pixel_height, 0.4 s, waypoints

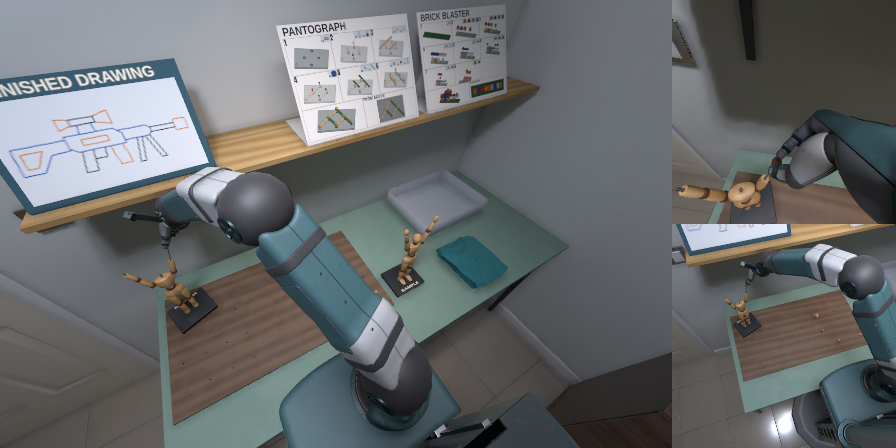R -502 583 473, -45 84 -28, -24 19 95, 2, tips 16 34 124, 16 60 125, 6 44 66. Base. Head -28 47. Camera 947, 0 73 68, 100 0 0

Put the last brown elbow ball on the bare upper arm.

R166243359500500500498t501504499i501496499m500500500 B500500500
